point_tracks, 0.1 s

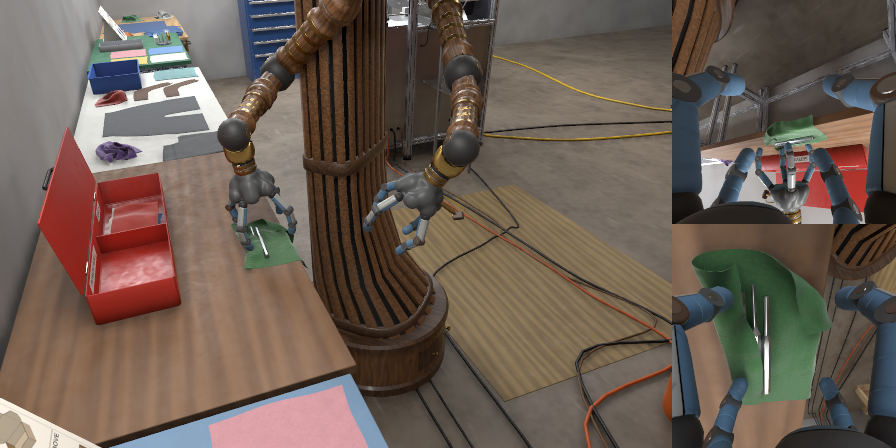R -199 6 1396, 19 81 55, 91 7 -42, 149, tips 0 -85 179, 84 0 179, 0 84 179, -85 0 179. L 137 9 1288, -52 64 56, 38 76 -53, 119, tips 0 70 179, 70 0 179, 0 -69 179, -69 0 179. Base. Camera 1599, -3 -86 -51
0: (251.7, 188.9, 1.329)
1: (239.0, 223.1, 1.431)
2: (290.1, 227.4, 1.361)
3: (0.000, -0.085, 0.179)
4: (0.084, 0.000, 0.179)
5: (0.000, 0.084, 0.179)
6: (-0.085, 0.000, 0.179)
10: (416.4, 195.3, 1.221)
11: (400.0, 247.9, 1.251)
12: (376.6, 206.6, 1.325)
13: (0.000, 0.070, 0.179)
14: (0.070, 0.000, 0.179)
15: (0.000, -0.069, 0.179)
16: (-0.069, 0.000, 0.179)
base: (0.000, 0.000, 0.000)

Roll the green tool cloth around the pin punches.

0: (252.3, 189.2, 1.331)
1: (239.9, 223.4, 1.433)
2: (290.9, 227.5, 1.362)
6: (-0.084, 0.000, 0.179)
13: (0.000, 0.069, 0.179)
14: (0.069, 0.000, 0.179)
15: (0.000, -0.070, 0.179)
